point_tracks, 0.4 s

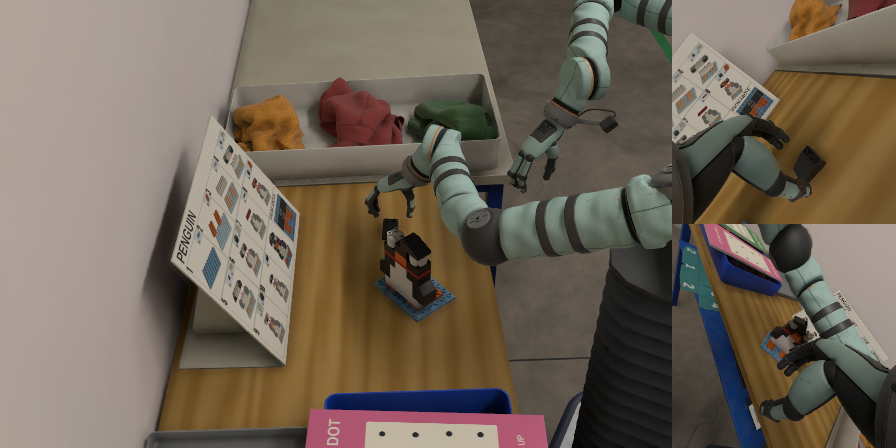R 366 -81 1445, 7 76 65, -89 34 -30, 45, tips 12 10 104, 20 68 105, 5 68 105. L 116 -25 1603, 7 76 65, 98 8 -20, 55, tips 12 -5 105, 20 -73 105, 6 -73 106. Base. Camera 1083, -7 -76 -65
0: (539.8, 124.7, 1.367)
1: (547.2, 173.6, 1.455)
2: (518.7, 184.9, 1.435)
3: (0.012, 0.010, 0.104)
4: (0.020, 0.068, 0.105)
5: (0.005, 0.068, 0.105)
10: (390.0, 163.5, 1.525)
11: (409.9, 212.0, 1.595)
12: (373.6, 209.3, 1.611)
13: (0.012, -0.005, 0.105)
14: (0.020, -0.073, 0.105)
15: (0.006, -0.073, 0.106)
base: (0.000, 0.000, 0.000)

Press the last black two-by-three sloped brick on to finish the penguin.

0: (539.7, 124.7, 1.367)
1: (547.3, 173.6, 1.455)
2: (518.6, 185.0, 1.435)
3: (0.013, 0.010, 0.104)
10: (387.2, 168.2, 1.537)
11: (406.9, 215.5, 1.609)
12: (370.5, 214.5, 1.619)
14: (0.020, -0.073, 0.106)
